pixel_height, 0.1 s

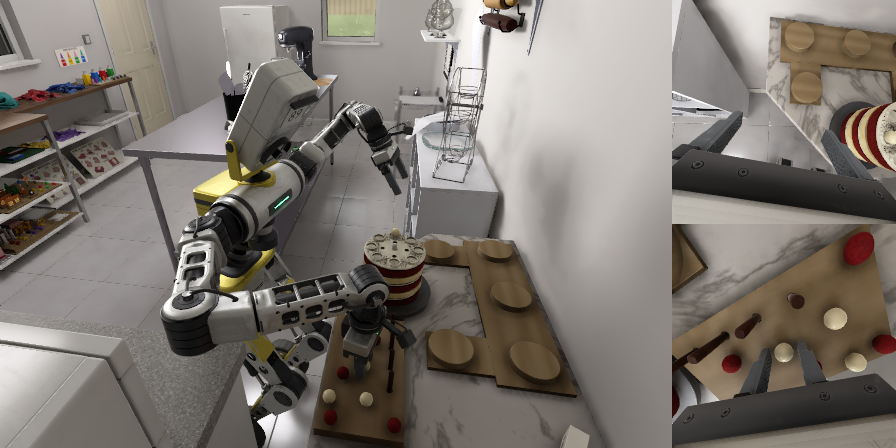R 54 638 478, 0 100 0, -41 0 -91, 36. L 194 478 1000, 47 87 -16, -32 0 -95, 110. Base. Camera 676, 0 53 85, 100 0 0

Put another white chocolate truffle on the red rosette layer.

R363363038500500500486 B500500500
